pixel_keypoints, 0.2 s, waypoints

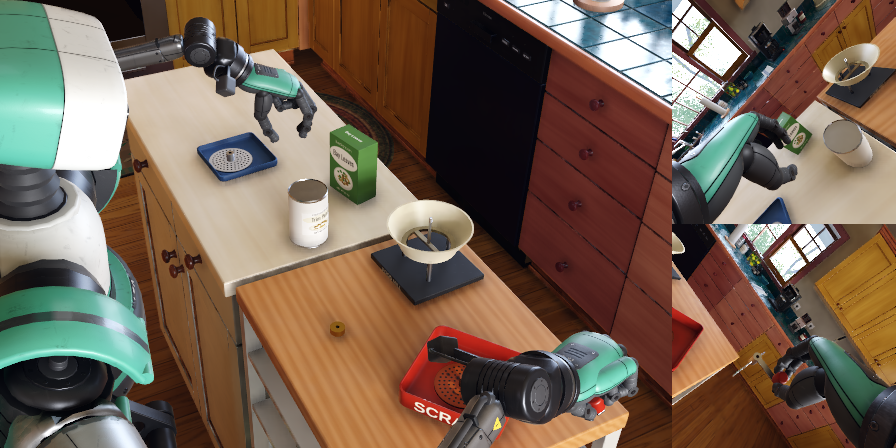R 288 195 941, 42 64 64, 60 -72 33, 10, tips 16 32 124, 25 58 125, 6 56 125, -10 43 56, -22 41 51. L -82 -157 1449, 13 73 67, -96 26 -11, 32, tips 15 -23 124, 24 -71 125, 6 -71 125, -10 -40 66, -22 -40 59. Base. Camera 922, 0 -79 -61

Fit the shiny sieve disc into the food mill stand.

R731670500752770502761749498t504526490i496484493m500489495r500500500l500500500 L422256526414351522444343525t500500500i500499500m500499500r500500499l500500500 B500500500
